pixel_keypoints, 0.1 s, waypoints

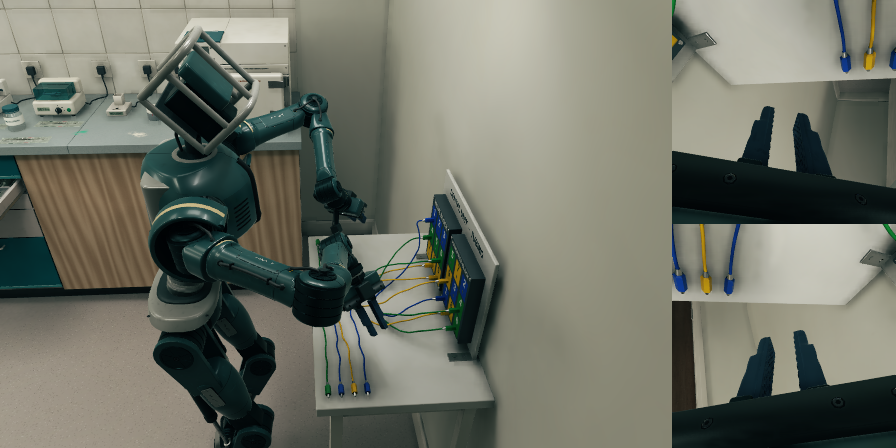R 96 240 1196, 46 89 5, 79 -44 42, 21. L 68 -18 1575, 43 35 83, -84 -18 51, 21. Base. Camera 1016, 1 -83 -56

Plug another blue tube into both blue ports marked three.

R516598498528676492544664489 L504469511509487514522489517 B500500500
